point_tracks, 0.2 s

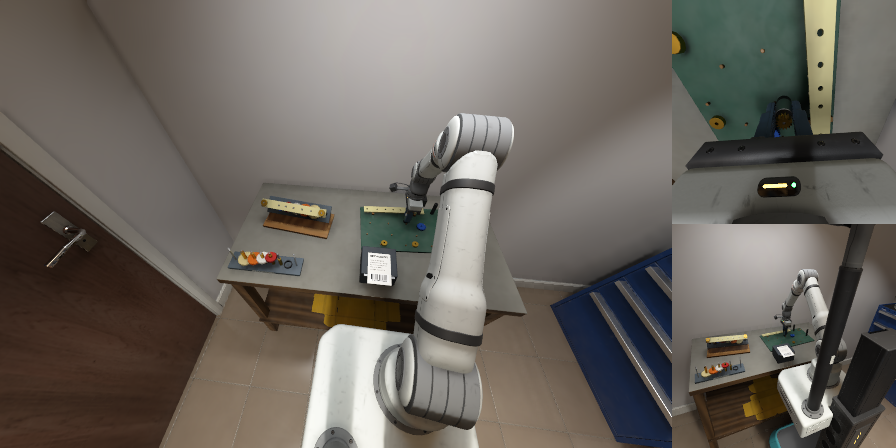R 297 -31 932, 0 64 77, 13 -77 63, 23. Base. Head 8 51. Camera 746, 0 -63 -77
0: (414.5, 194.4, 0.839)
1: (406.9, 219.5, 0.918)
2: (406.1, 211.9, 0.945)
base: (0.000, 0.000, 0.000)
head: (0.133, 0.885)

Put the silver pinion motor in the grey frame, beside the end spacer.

0: (414.7, 190.4, 0.820)
1: (406.7, 214.3, 0.906)
2: (406.4, 210.6, 0.919)
head: (0.131, 0.885)
